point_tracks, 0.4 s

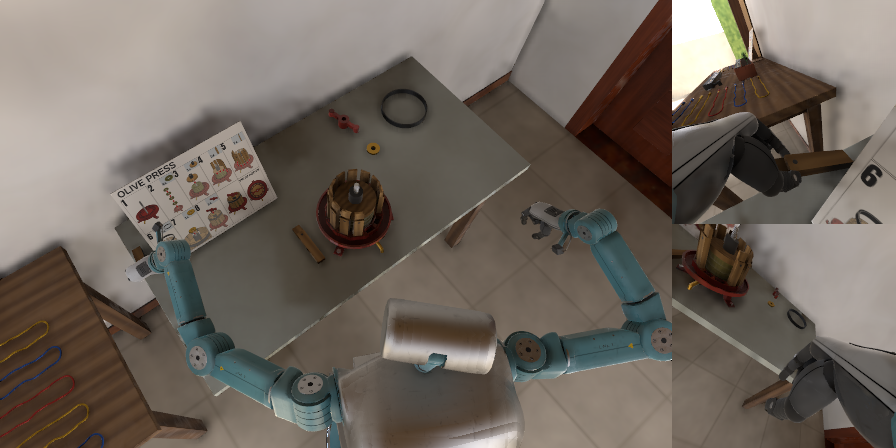R 550 12 1291, -2 43 90, -45 -81 38, 19, tips 15 23 124, 15 71 126, 6 44 74. L -572 131 1353, -27 7 96, 80 -53 27, 12, tips 15 -27 124, 15 -65 125, 6 -45 63. Base. Camera 2107, 1 -43 -90
0: (547.7, 207.7, 1.183)
1: (533.4, 233.0, 1.283)
2: (524.9, 221.7, 1.298)
3: (0.015, 0.023, 0.124)
4: (0.015, 0.071, 0.126)
5: (0.006, 0.044, 0.074)
10: (136.5, 268.2, 1.238)
11: (147.4, 264.1, 1.358)
12: (137.5, 270.1, 1.349)
13: (0.015, -0.027, 0.124)
14: (0.015, -0.065, 0.125)
15: (0.006, -0.045, 0.063)
base: (0.000, 0.000, 0.000)

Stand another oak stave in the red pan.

0: (547.6, 207.7, 1.182)
1: (533.4, 233.1, 1.283)
2: (524.8, 221.7, 1.298)
4: (0.015, 0.070, 0.126)
10: (115.1, 271.8, 1.193)
11: (129.7, 269.7, 1.312)
12: (122.9, 272.9, 1.308)
13: (0.016, -0.041, 0.120)
14: (0.016, -0.053, 0.122)
